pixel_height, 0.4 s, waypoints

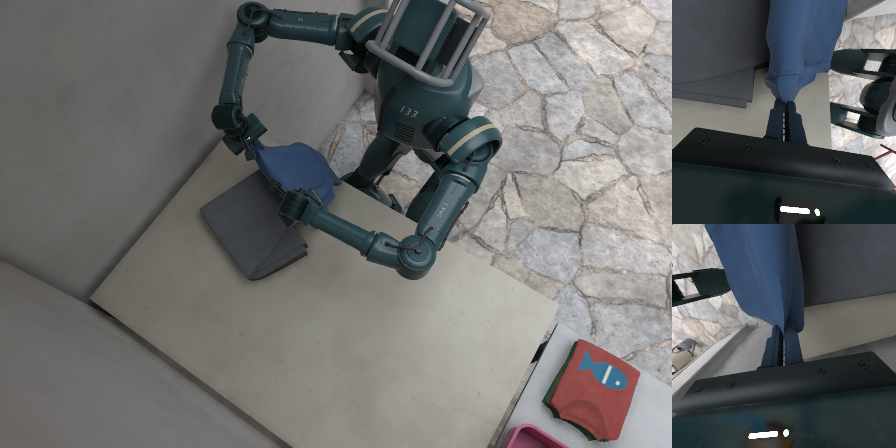R -275 1321 789, 19 97 15, -78 25 -57, 5. L -132 1323 591, 3 93 36, 83 -23 51, 4. Base. Camera 1498, -4 92 38, 100 4 0

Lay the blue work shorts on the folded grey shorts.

R231164170483500495495 L279228168496499504496 B500500500
